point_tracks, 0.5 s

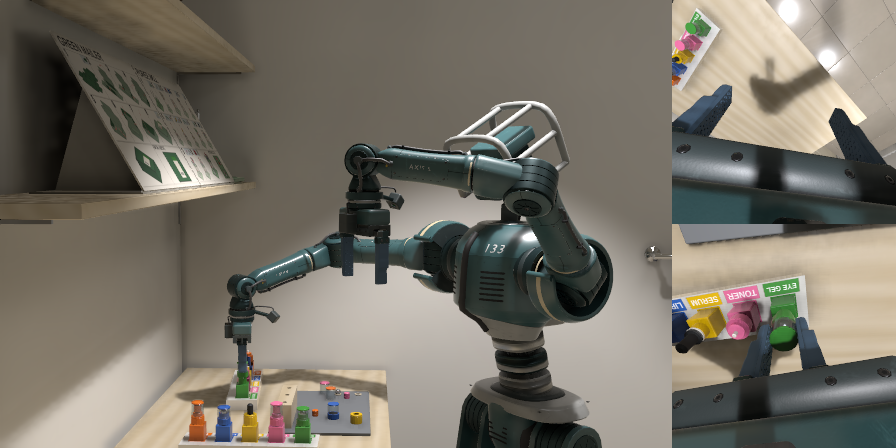R -243 369 2033, 0 100 9, 11 9 -99, 27. L 51 92 1445, 0 100 7, 48 7 -88, 110. Base. Camera 1485, 0 -100 -7
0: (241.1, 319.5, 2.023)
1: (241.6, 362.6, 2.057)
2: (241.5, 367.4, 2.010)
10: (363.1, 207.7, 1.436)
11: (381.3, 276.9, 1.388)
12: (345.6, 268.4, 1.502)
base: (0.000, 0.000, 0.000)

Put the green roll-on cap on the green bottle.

0: (241.4, 323.2, 2.024)
1: (245.5, 366.6, 2.054)
2: (237.9, 370.6, 2.015)
10: (363.0, 207.7, 1.436)
11: (381.3, 276.9, 1.388)
12: (345.5, 268.5, 1.502)
